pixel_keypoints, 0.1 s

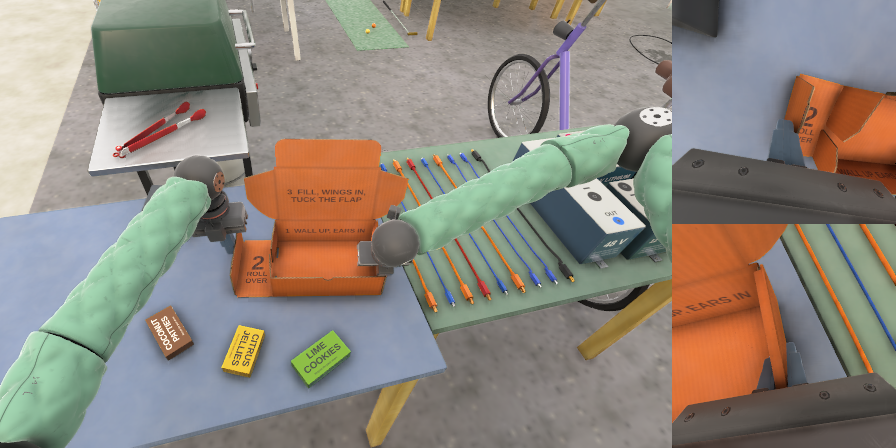R 97 88 916, -6 25 97, 100 0 6, 9. L -237 53 869, 7 65 75, 100 -10 -1, 0. Base. Camera 759, 5 -66 -75

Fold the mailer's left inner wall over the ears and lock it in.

R549546507534554508543555507 L375479498398532498389533498 B500500500
